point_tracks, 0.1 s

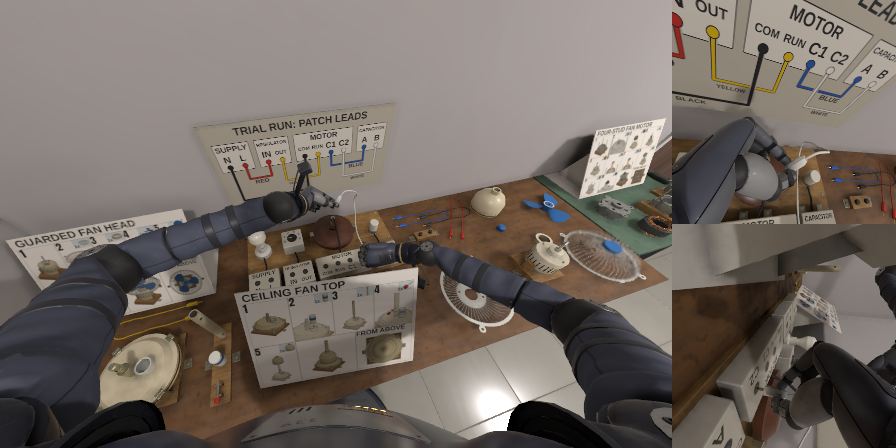R 93 98 768, -38 -14 92, -90 29 -33, 2, tips 16 34 123, 16 56 125, 6 45 63, -11 43 56, -22 42 51. L -7 -64 680, 79 21 57, 39 54 -74, 0, tips 16 -37 124, 16 -58 126, 7 -45 63, -10 -43 55, -22 -42 51. Base. Head 0 50. Camera 735, 0 -64 -77
0: (382.3, 262.0, 0.658)
1: (364.9, 250.6, 0.772)
2: (359.5, 252.7, 0.764)
3: (0.016, 0.034, 0.123)
4: (0.016, 0.056, 0.125)
5: (0.006, 0.045, 0.063)
6: (-0.011, 0.043, 0.056)
7: (-0.022, 0.042, 0.051)
10: (297.5, 190.5, 0.612)
11: (333.9, 203.6, 0.673)
12: (331.4, 200.5, 0.688)
13: (0.016, -0.037, 0.124)
14: (0.016, -0.058, 0.126)
15: (0.007, -0.045, 0.063)
16: (-0.010, -0.043, 0.055)
17: (-0.022, -0.042, 0.051)
base: (0.000, 0.000, 0.000)
head: (0.001, 0.871)

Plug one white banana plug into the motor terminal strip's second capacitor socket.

0: (382.6, 263.0, 0.663)
1: (365.2, 251.6, 0.776)
2: (360.1, 253.6, 0.769)
3: (0.019, 0.065, 0.109)
4: (0.023, 0.024, 0.106)
5: (0.006, 0.045, 0.064)
6: (-0.011, 0.043, 0.057)
7: (-0.021, 0.042, 0.052)
10: (297.7, 190.5, 0.612)
11: (334.1, 203.6, 0.673)
12: (331.6, 200.5, 0.688)
13: (0.018, -0.054, 0.118)
14: (0.019, -0.040, 0.120)
17: (-0.022, -0.042, 0.050)
head: (0.001, 0.870)
